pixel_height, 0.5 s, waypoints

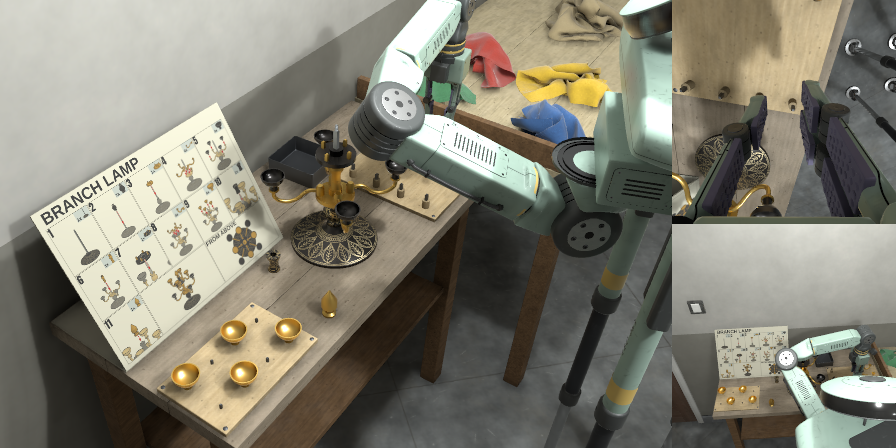R 224 800 1303, -1 100 -1, 91 1 -42, 28. Base. Camera 981, 1 64 77, 100 -2 0

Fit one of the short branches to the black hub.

R469134087501521499500 B500500500
